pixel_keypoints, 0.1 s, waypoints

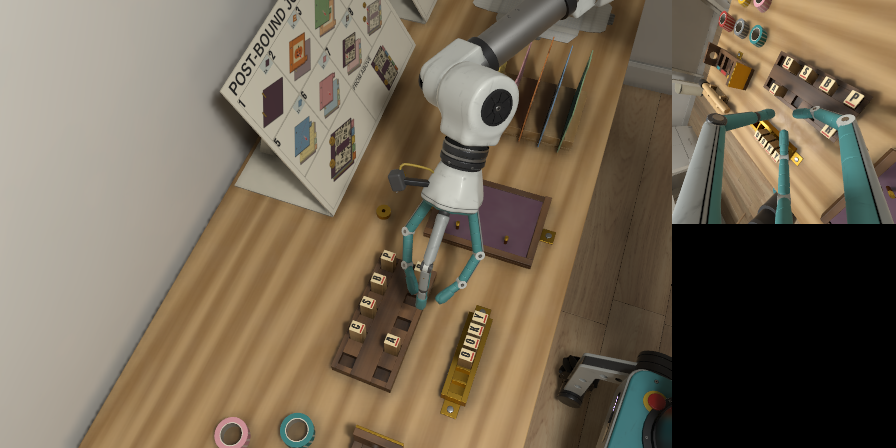R 129 102 956, -17 89 42, 37 -33 87, 32, tips 0 -23 200, 19 11 200, -19 11 200. Camera 966, -8 -51 -86

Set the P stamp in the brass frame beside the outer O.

R576432542553550542562532537t500501500i499500500m501500500
